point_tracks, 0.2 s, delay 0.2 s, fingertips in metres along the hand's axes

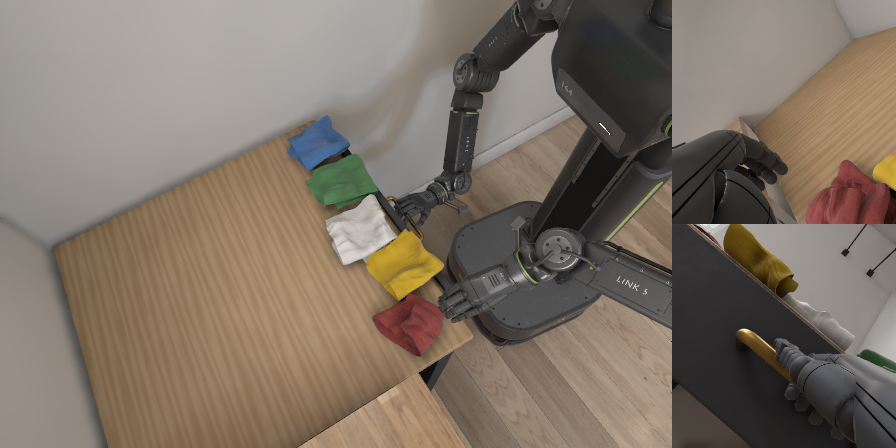R 187 6 1263, -62 73 29, -51 -10 -85, 0, tips 54 80 67, 20 68 88, 4 71 93, -11 66 89, -27 59 77. L 232 136 849, -17 48 86, 92 -23 31, 68, tips 12 1 105, 18 -79 105, 3 -80 105, -11 -80 102, -23 -80 90. Base. Camera 1802, -9 -48 -87
0: (432.6, 192.4, 1.229)
1: (404.3, 225.5, 1.272)
2: (401.5, 224.7, 1.255)
3 thumb: (0.054, 0.080, 0.067)
4 index: (0.020, 0.068, 0.088)
5 middle: (0.004, 0.071, 0.093)
6 ring: (-0.011, 0.066, 0.089)
7 little: (-0.027, 0.059, 0.077)
10: (490.3, 271.1, 0.746)
11: (480.2, 289.8, 0.863)
12: (440.3, 303.3, 0.835)
13 thumb: (0.012, 0.001, 0.105)
14 index: (0.018, -0.079, 0.105)
15 middle: (0.003, -0.080, 0.105)
16 ring: (-0.011, -0.080, 0.102)
17 little: (-0.023, -0.080, 0.090)
base: (0.000, 0.000, 0.000)

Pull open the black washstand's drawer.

0: (452.4, 183.1, 1.242)
1: (422.8, 215.5, 1.283)
2: (420.3, 214.5, 1.266)
3 thumb: (0.056, 0.078, 0.068)
4 index: (0.019, 0.068, 0.088)
7 little: (-0.026, 0.053, 0.073)
10: (490.8, 270.7, 0.745)
11: (480.6, 289.6, 0.862)
12: (440.7, 303.0, 0.835)
14 index: (0.017, -0.079, 0.105)
17 little: (-0.023, -0.081, 0.089)
